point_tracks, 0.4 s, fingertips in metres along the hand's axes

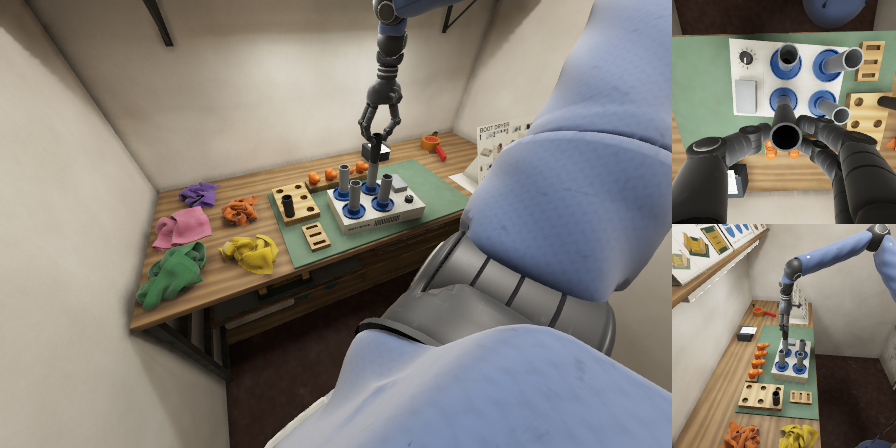R 147 -307 790, -2 71 70, -95 21 -24, 29, tips 0 -26 176, 15 25 178, -15 25 177. Base. Head -46 44. Camera 630, 0 -72 -70
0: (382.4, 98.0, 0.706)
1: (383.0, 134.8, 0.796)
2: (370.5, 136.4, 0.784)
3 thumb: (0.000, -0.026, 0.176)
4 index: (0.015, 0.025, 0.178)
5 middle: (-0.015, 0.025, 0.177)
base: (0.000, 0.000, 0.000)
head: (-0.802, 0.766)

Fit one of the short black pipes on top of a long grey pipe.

0: (381.4, 104.7, 0.720)
1: (380.2, 140.4, 0.808)
2: (371.6, 141.6, 0.800)
3 thumb: (0.000, -0.009, 0.169)
4 index: (0.015, 0.010, 0.173)
5 middle: (-0.015, 0.012, 0.174)
